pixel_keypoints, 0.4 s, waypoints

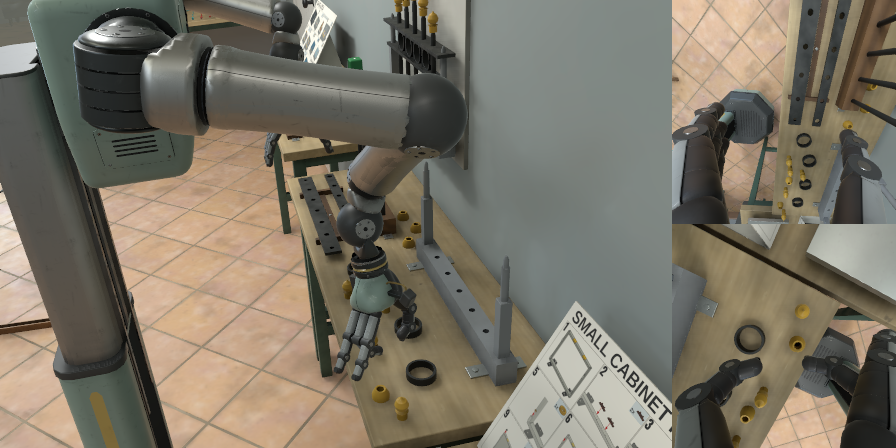R 95 215 1129, 24 92 30, -74 37 -56, 41, tips 0 -32 130, 23 99 132, 0 26 130, -23 99 132. L -91 -173 1563, 8 87 48, 97 -17 14, 126, tips 0 76 145, 23 -74 147, 0 -74 147, -23 -74 147. Base. Camera 1618, -8 -87 -48

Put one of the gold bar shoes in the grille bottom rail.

R524659520549729528534762513t500503499i500503497m500502501r500503497 L456320500 B500500500
